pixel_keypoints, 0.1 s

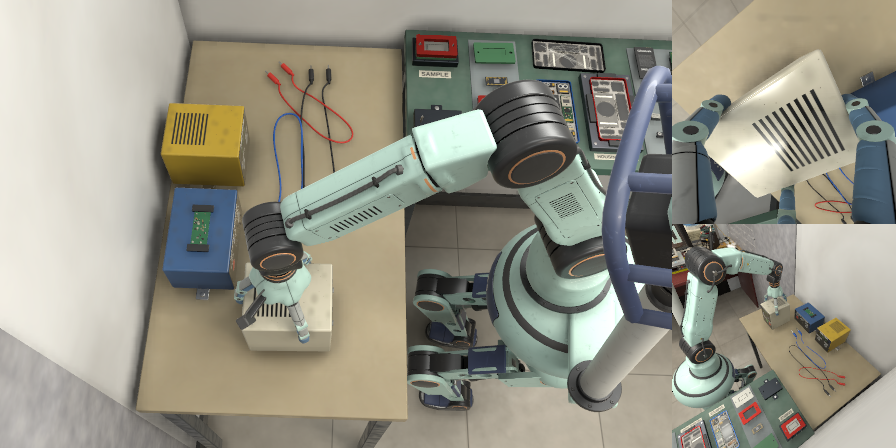R -88 127 1106, -1 44 90, -46 -80 38, 131, tips 0 -74 148, 64 36 148, -61 42 148. Base. Camera 1995, 3 -42 -91

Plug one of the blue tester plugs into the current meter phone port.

R445574493466666495432563491t500528503i453474500m547466498 B500500500
